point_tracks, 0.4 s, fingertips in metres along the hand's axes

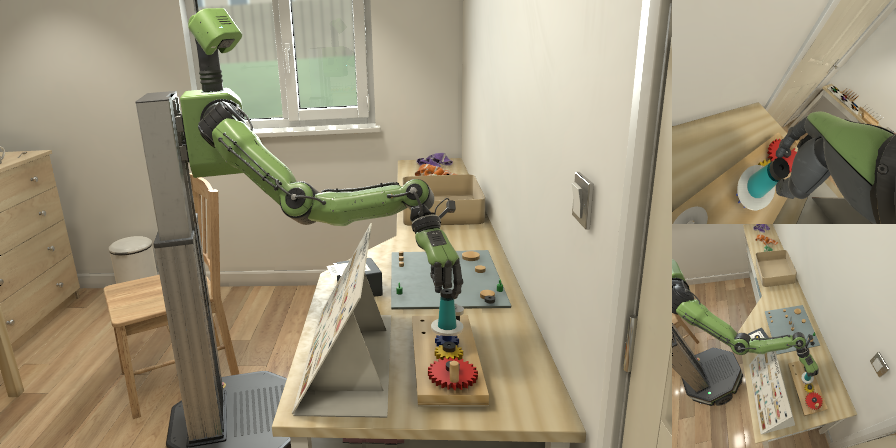R 246 147 1269, 9 95 29, 25 26 -93, 17, tips 6 24 125, 24 66 125, 6 45 69, -11 41 61. Base. Camera 737, -6 -94 -32
0: (443.7, 238.4, 1.233)
1: (442.1, 286.3, 1.286)
2: (449.3, 292.5, 1.251)
3 thumb: (0.006, 0.024, 0.125)
4 index: (0.024, 0.066, 0.125)
5 middle: (0.006, 0.045, 0.069)
6 ring: (-0.011, 0.041, 0.061)
base: (0.000, 0.000, 0.000)

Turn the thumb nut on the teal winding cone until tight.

0: (443.6, 238.4, 1.233)
1: (443.7, 287.7, 1.278)
2: (447.6, 291.0, 1.259)
3 thumb: (0.009, 0.044, 0.122)
4 index: (0.024, 0.047, 0.121)
5 middle: (0.006, 0.045, 0.068)
